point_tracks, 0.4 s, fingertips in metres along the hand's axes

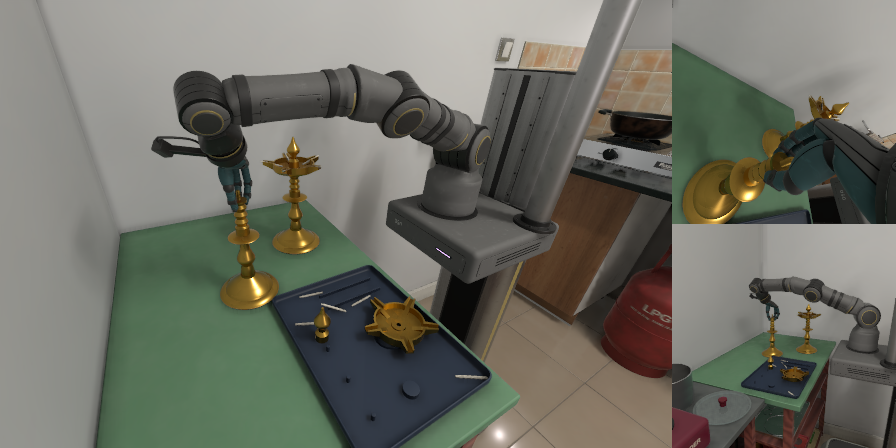R -187 -43 584, -4 88 48, 7 -48 88, 18, tips 14 21 105, 18 52 106, 4 52 105. Base. Camera 467, 4 -88 -48
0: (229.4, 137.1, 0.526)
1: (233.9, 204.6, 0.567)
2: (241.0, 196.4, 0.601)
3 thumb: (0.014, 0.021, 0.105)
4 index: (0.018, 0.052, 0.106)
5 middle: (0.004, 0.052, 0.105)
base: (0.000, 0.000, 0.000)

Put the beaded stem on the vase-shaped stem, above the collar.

0: (229.4, 137.0, 0.524)
1: (241.1, 205.1, 0.565)
2: (234.3, 196.3, 0.598)
3 thumb: (0.013, 0.017, 0.105)
4 index: (0.018, 0.055, 0.106)
5 middle: (0.004, 0.057, 0.105)
